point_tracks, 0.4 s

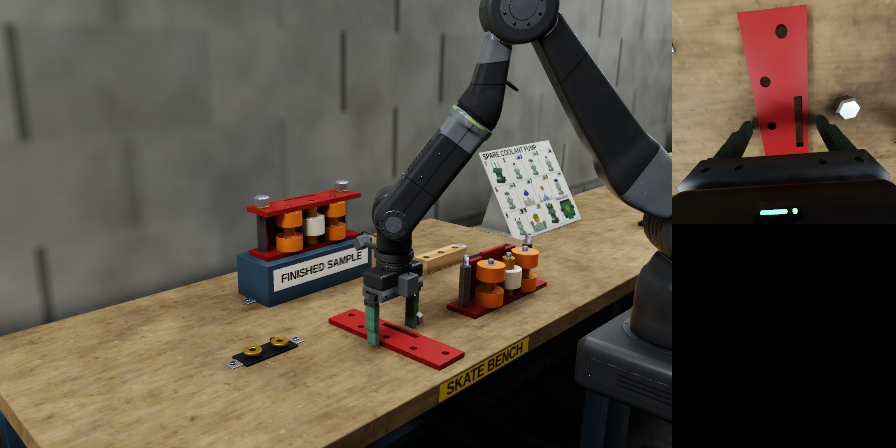R 102 190 1133, 1 96 27, 72 -19 67, 92. Base. Camera 504, -1 -96 -26
0: (392.7, 265.4, 1.101)
1: (370.4, 337.8, 1.096)
2: (411.4, 319.1, 1.171)
base: (0.000, 0.000, 0.000)

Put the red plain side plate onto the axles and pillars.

0: (393.1, 268.0, 1.103)
1: (370.6, 340.3, 1.097)
2: (411.5, 321.6, 1.172)
